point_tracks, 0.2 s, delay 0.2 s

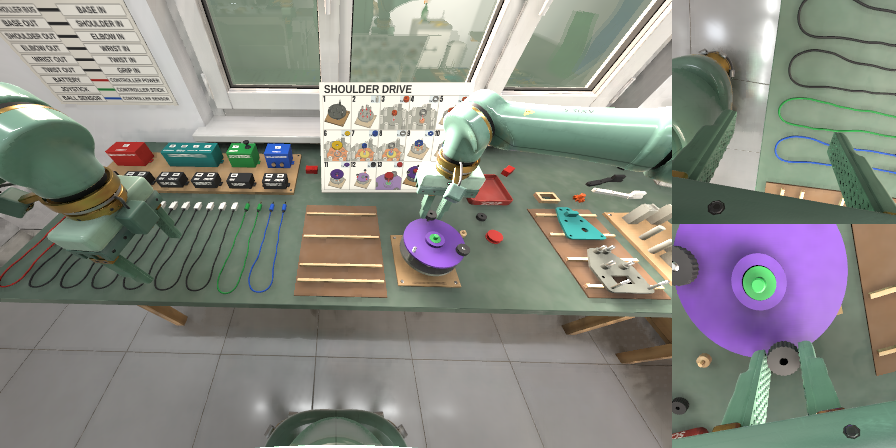R 219 -26 513, 0 64 77, -99 -8 7, 25. L -298 49 375, 0 63 78, 9 -77 63, 77. Base. Head 0 51. Camera 495, 0 -63 -78
0: (451.4, 168.7, 0.421)
1: (440.6, 212.5, 0.512)
2: (420.6, 211.0, 0.515)
10: (98.5, 201.8, 0.282)
11: (172.8, 229.2, 0.406)
12: (138.8, 279.0, 0.345)
base: (0.000, 0.000, 0.000)
head: (0.000, 0.891)

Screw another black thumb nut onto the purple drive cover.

0: (451.0, 172.0, 0.425)
1: (434.8, 215.1, 0.515)
2: (425.8, 213.2, 0.519)
10: (98.5, 201.9, 0.282)
11: (172.8, 229.3, 0.406)
12: (138.8, 279.0, 0.345)
